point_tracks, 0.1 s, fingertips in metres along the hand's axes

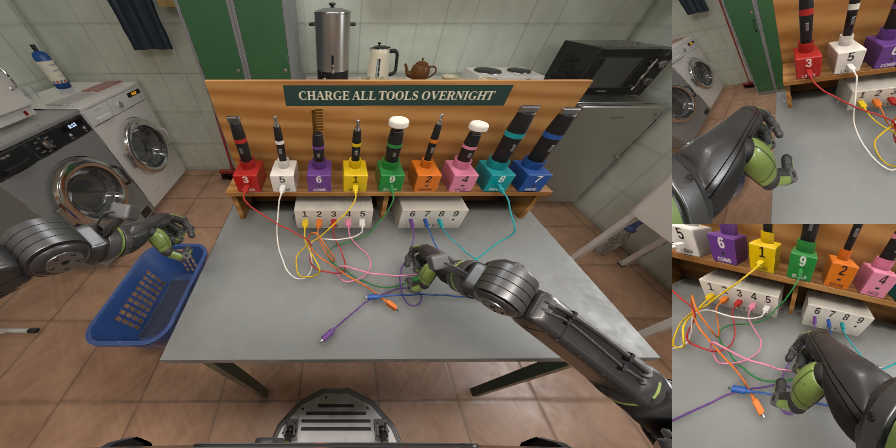R 168 122 541, -45 55 70, 14 -73 67, 16, tips 17 25 107, 17 69 107, 6 43 74, -10 40 66, -22 39 60. L -333 48 524, 44 50 74, 28 71 -65, 17, tips 17 -24 106, 17 -69 108, 7 -43 74, -10 -40 66, -21 -40 59. Base. Head 0 46. Camera 557, 0 -70 -72
0: (443.7, 250.2, 0.457)
1: (405.1, 280.3, 0.529)
2: (404.0, 266.9, 0.553)
3 thumb: (0.017, 0.025, 0.107)
4 index: (0.017, 0.069, 0.107)
5 middle: (0.006, 0.043, 0.074)
6 ring: (-0.010, 0.040, 0.066)
7 little: (-0.022, 0.039, 0.060)
10: (136.6, 216.8, 0.435)
11: (191.9, 249.8, 0.512)
12: (193.9, 237.7, 0.536)
13 thumb: (0.017, -0.024, 0.106)
14 index: (0.017, -0.069, 0.108)
15 middle: (0.007, -0.043, 0.074)
16 ring: (-0.010, -0.040, 0.066)
17 little: (-0.021, -0.040, 0.059)
base: (0.000, 0.000, 0.000)
head: (0.000, 0.801)

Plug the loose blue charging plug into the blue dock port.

0: (428.5, 259.7, 0.466)
1: (393.2, 290.3, 0.533)
2: (391.1, 276.4, 0.558)
3 thumb: (0.017, 0.024, 0.107)
7 little: (-0.021, 0.039, 0.060)
10: (136.7, 216.7, 0.435)
11: (191.8, 249.9, 0.512)
12: (193.9, 237.6, 0.536)
13 thumb: (0.016, -0.024, 0.107)
14 index: (0.017, -0.070, 0.108)
15 middle: (0.007, -0.044, 0.073)
base: (0.000, 0.000, 0.001)
head: (-0.002, 0.800)
